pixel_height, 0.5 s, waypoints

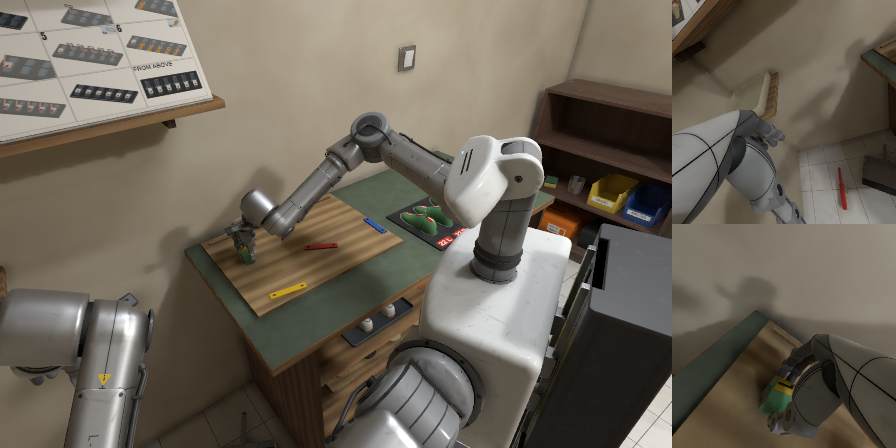R -286 715 929, 0 100 0, -59 0 81, 48, tips 13 19 134, 25 83 136, 7 83 135, -11 44 71. L -395 512 351, 0 100 0, 84 0 -54, 104, tips 9 10 133, 25 -112 135, 7 -113 135, -11 -113 131. Base. Camera 761, -1 56 83, 100 3 0

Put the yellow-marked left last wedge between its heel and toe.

R246251046500500500487t501506500i500492500m500492500r500500500 L077384249 B500500500
